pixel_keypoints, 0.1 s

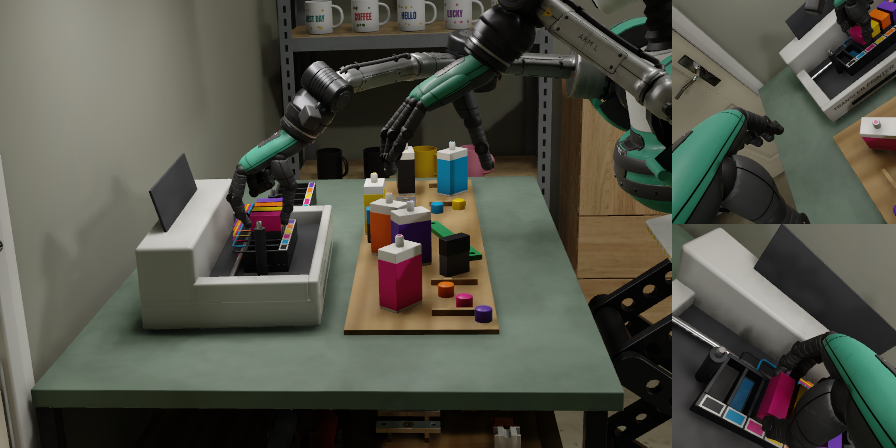R -108 -11 1471, 5 96 29, -100 3 7, 39, tips 15 19 124, 24 73 125, 5 74 125, -10 43 56, -22 42 51. L 128 -77 1189, 4 96 29, 99 -1 -10, 96, tips 15 12 123, 21 -106 124, 4 -106 125, -13 -107 122, -28 -104 102. Base. Camera 528, -4 -96 -29

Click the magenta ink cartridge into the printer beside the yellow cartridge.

R424391503444503504416505503t504542484i497479495m500479493r500500500l500500500 L599263500646406500553408500 B500500500
